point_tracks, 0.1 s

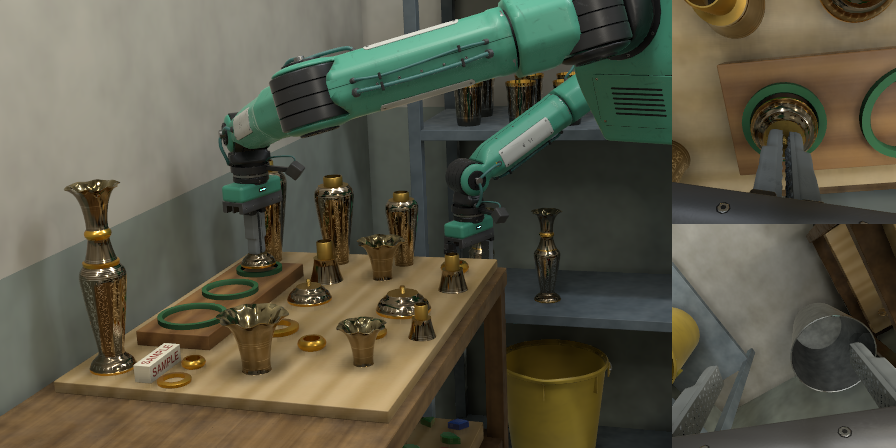R 279 107 2209, 6 97 24, -67 21 -71, 110. L -142 40 1910, 6 97 24, -57 23 -78, 4. Base. Camera 1394, -6 -97 -24
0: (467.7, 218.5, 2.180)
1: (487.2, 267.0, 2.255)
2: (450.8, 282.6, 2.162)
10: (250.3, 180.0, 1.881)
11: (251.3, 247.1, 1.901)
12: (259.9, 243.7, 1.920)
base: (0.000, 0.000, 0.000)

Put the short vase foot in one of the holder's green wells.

0: (467.8, 218.5, 2.180)
1: (487.2, 267.0, 2.255)
2: (450.8, 282.6, 2.162)
10: (250.4, 182.9, 1.882)
11: (252.1, 249.6, 1.904)
12: (259.2, 246.8, 1.919)
